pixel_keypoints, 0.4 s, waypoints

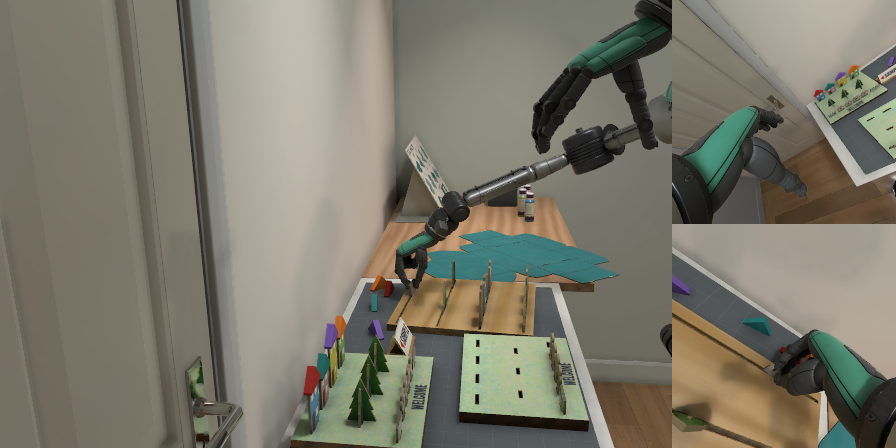R 188 146 1666, 4 97 26, -95 -4 29, 2, tips 15 37 125, 24 54 126, 6 54 126, -10 40 66, -21 39 60. L 301 -98 779, 4 97 25, 98 1 -19, 96, tips 15 12 123, 21 -106 124, 4 -106 125, -13 -107 122, -28 -104 102. Base. Camera 621, -4 -97 -25

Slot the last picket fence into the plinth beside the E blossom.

R574514499576583500571583499t501513495i498496498m499495497r500500497l501500497 L762214500 B500500500
